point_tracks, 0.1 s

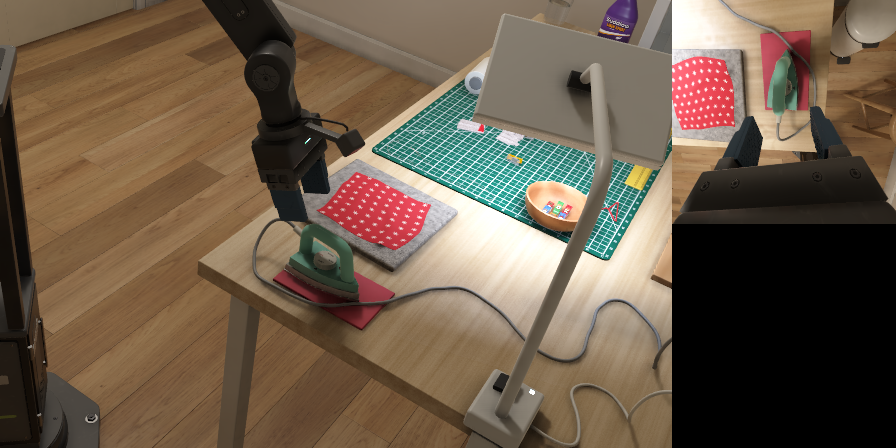R -43 -35 1008, 20 84 51, -41 55 -73, 60. Camera 717, 15 -78 -60
0: (281.7, 115.7, 0.947)
1: (315.9, 181.9, 1.038)
2: (289.6, 213.0, 0.979)

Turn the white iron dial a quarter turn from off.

0: (310.6, 126.6, 0.945)
1: (328.1, 194.2, 1.037)
2: (306.1, 220.4, 0.986)
